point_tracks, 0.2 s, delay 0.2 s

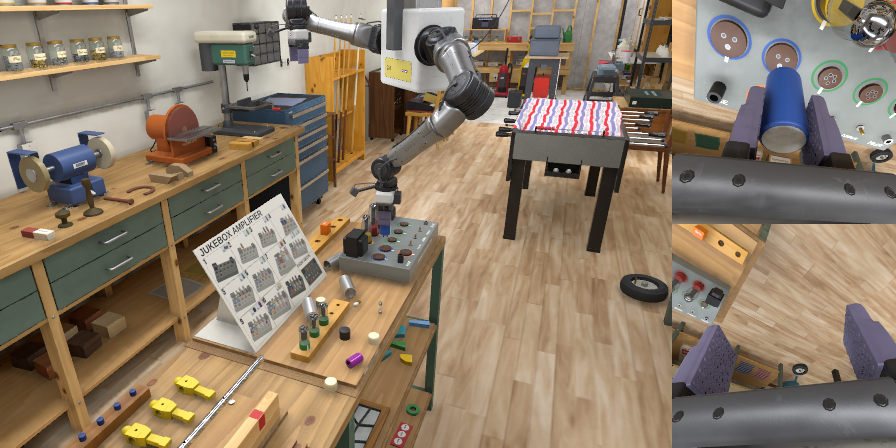R -139 -620 1850, 2 91 41, -36 -37 86, 94. L 159 -17 1580, 3 91 41, 22 -40 89, 34. Base. Camera 808, -2 -91 -41
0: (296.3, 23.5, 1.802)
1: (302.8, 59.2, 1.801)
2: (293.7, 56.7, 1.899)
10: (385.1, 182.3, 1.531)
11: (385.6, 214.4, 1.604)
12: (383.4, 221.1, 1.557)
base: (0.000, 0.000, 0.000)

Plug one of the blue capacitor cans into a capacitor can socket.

0: (296.2, 23.5, 1.802)
1: (302.7, 59.2, 1.801)
2: (293.6, 56.7, 1.899)
10: (385.4, 192.0, 1.542)
11: (385.1, 225.6, 1.600)
12: (384.3, 228.3, 1.581)
